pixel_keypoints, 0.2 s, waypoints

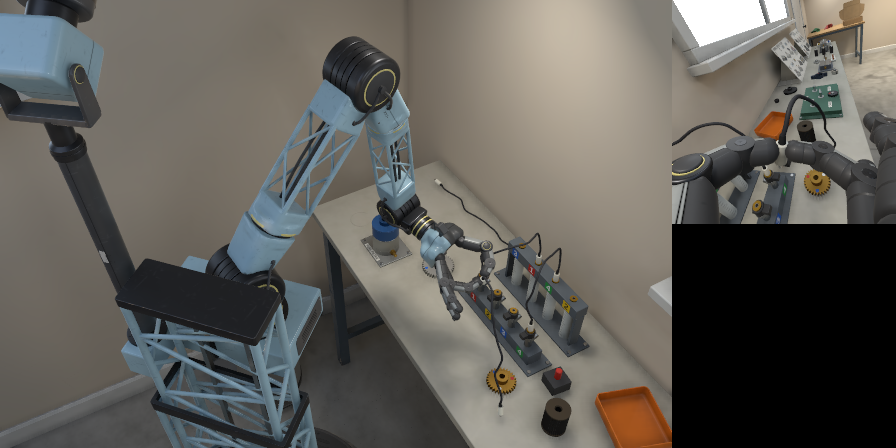R 344 133 1601, 68 64 -34, -72 68 -16, 5, tips 0 -17 157, 30 95 176, 0 11 159, -30 99 175. Base. Camera 1523, -7 -71 -70

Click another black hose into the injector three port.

R613552520657591519653599518t500515491i500500500m500475483r500500500 B500500500
